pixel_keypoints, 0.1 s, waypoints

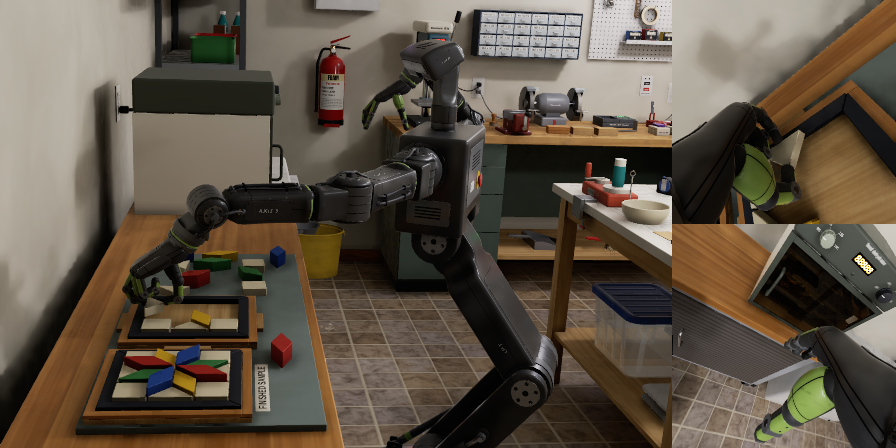R 147 -288 2511, -3 97 25, -100 -4 5, 96, tips 15 -12 123, 21 106 124, 4 106 125, -13 107 122, -28 104 102. L -337 155 1595, -1 97 25, 100 -2 9, 16, tips 17 -25 106, 17 -69 108, 6 -43 66, -10 -41 60, -22 -40 54. Base. Camera 615, 4 -97 -25

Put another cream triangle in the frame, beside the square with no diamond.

R551291500568354500529351500t500500500 L316541502327631502311632502t500499499i500503499m500500500r500500500l501500501 B500500500
